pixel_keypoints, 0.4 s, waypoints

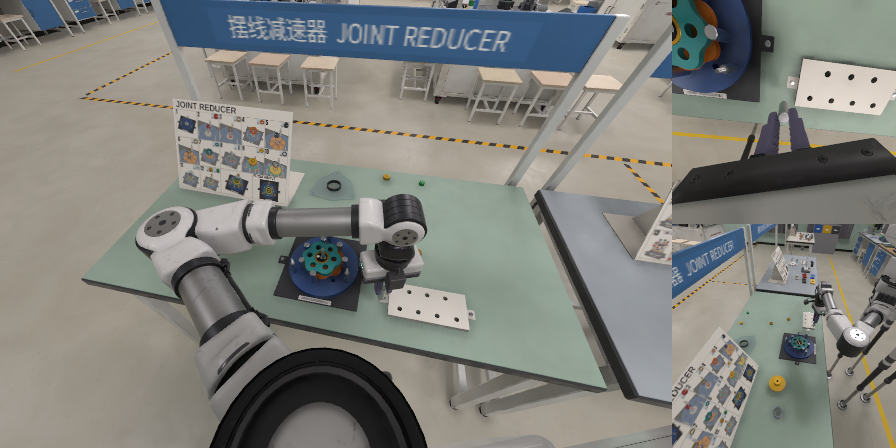R 105 141 570, 0 66 75, 99 -11 9, 15. Base. Head -9 49. Camera 1428, 0 -66 -75

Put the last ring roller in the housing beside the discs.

R498507566493557557502555554
